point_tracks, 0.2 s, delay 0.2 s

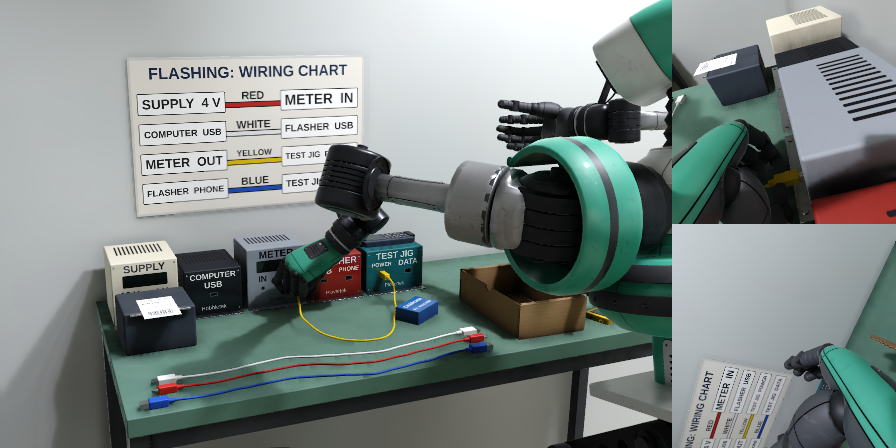R 305 -199 1388, -96 -17 24, 21 15 96, 96, tips 15 -12 123, 21 106 124, 4 106 125, -13 107 122, -28 104 102. L -83 135 1493, -24 80 55, 86 -8 50, 0, tips 12 -36 106, 18 -58 110, 6 -45 63, -10 -43 55, -22 -42 50. Base. Camera 527, 0 -97 -25
0: (572.0, 122.7, 1.359)
1: (503.7, 103.5, 1.332)
2: (503.8, 122.3, 1.444)
3: (0.015, -0.012, 0.123)
4: (0.021, 0.106, 0.124)
5: (0.004, 0.106, 0.125)
6: (-0.013, 0.107, 0.122)
7: (-0.028, 0.104, 0.102)
10: (305.6, 244.1, 1.427)
11: (296.7, 292.0, 1.498)
12: (287.5, 293.3, 1.488)
13: (0.012, -0.036, 0.106)
14: (0.018, -0.058, 0.110)
15: (0.006, -0.045, 0.063)
16: (-0.010, -0.043, 0.055)
17: (-0.022, -0.042, 0.050)
base: (0.000, 0.000, 0.000)

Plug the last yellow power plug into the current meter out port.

0: (571.2, 123.1, 1.362)
1: (503.0, 104.0, 1.335)
2: (503.2, 122.8, 1.446)
10: (306.1, 242.5, 1.434)
11: (297.5, 289.9, 1.506)
12: (288.4, 291.3, 1.496)
13: (0.021, -0.062, 0.088)
14: (0.024, -0.031, 0.089)
16: (-0.011, -0.044, 0.055)
17: (-0.021, -0.042, 0.050)
